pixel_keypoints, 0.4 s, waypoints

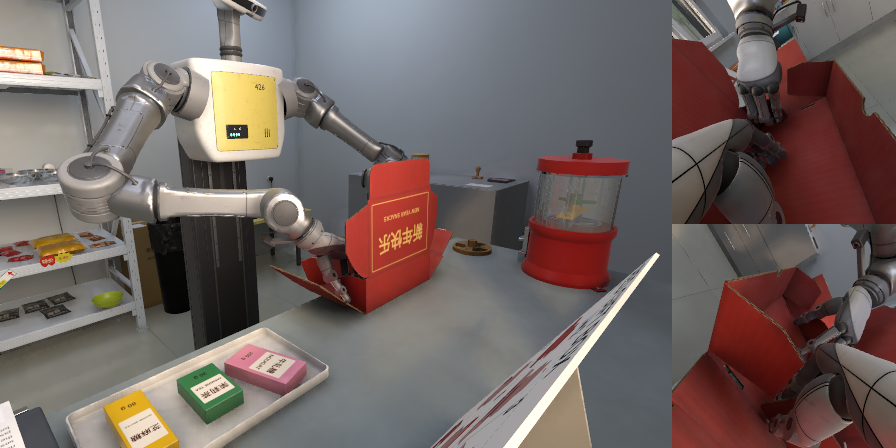R 29 149 784, 33 94 -6, 69 -20 70, 0, tips 17 40 135, 24 53 135, 6 54 133, -11 53 131. L 112 116 904, 0 97 24, 41 -22 89, 96, tips 10 4 134, 25 -107 136, 7 -109 136, -12 -109 131. Base. Camera 1165, 0 -97 -25

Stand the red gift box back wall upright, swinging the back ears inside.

R494536502510618502516614502t502522491i498489495m501498499r500499499 L540449496542516499538534479t499504500i500496500m500498500r501498500 B500500500
